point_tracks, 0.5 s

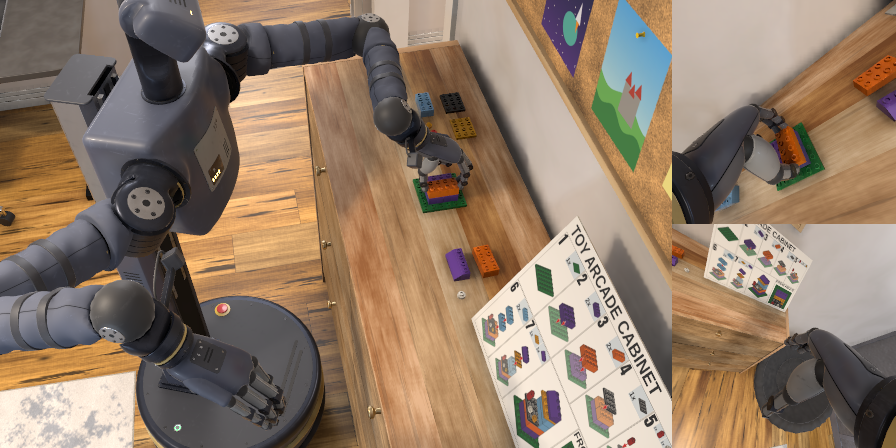R -135 230 1003, 4 64 77, 97 14 -17, 96, tips 15 -12 123, 21 106 124, 4 106 125, -13 107 122, -28 104 102. L 223 -83 1547, 5 65 76, -98 17 -7, 57, tips 14 -11 124, 24 -83 125, 6 -84 125, -10 -43 56, -22 -42 51. Base. Camera 1187, -4 -64 -77
0: (221.2, 347.1, 0.912)
1: (195.2, 384.9, 1.014)
2: (276.6, 400.2, 0.993)
3: (0.015, -0.012, 0.123)
4: (0.021, 0.106, 0.124)
5: (0.004, 0.106, 0.125)
6: (-0.013, 0.107, 0.122)
7: (-0.028, 0.104, 0.102)
10: (444.9, 141.0, 1.457)
11: (423.6, 186.2, 1.544)
12: (459.4, 180.3, 1.550)
13: (0.014, -0.011, 0.124)
14: (0.024, -0.083, 0.125)
15: (0.006, -0.084, 0.125)
16: (-0.010, -0.043, 0.056)
17: (-0.022, -0.042, 0.051)
base: (0.000, 0.000, 0.000)

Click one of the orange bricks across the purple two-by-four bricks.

0: (224.0, 347.0, 0.912)
1: (197.5, 384.8, 1.014)
2: (279.0, 400.2, 0.994)
10: (445.4, 141.7, 1.457)
11: (423.7, 186.3, 1.546)
12: (458.4, 180.9, 1.552)
14: (0.024, -0.084, 0.126)
17: (-0.021, -0.042, 0.051)
